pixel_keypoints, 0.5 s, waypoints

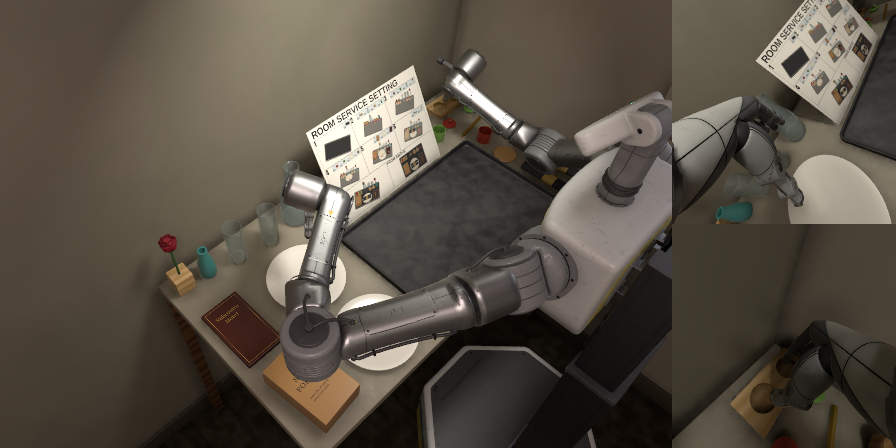R 377 -440 1924, -28 52 81, 49 -65 58, 29, tips 13 19 134, 16 82 136, 6 47 80, -11 44 71. L -71 -25 1418, 0 63 78, 18 77 -62, 104, tips 9 10 133, 25 -112 135, 6 -113 135, -11 -113 131. Base. Camera 1282, 0 -63 -78

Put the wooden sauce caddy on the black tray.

R628266499607305503616296501t500499500i500500500m500500500r500499500 L468434500 B500500500
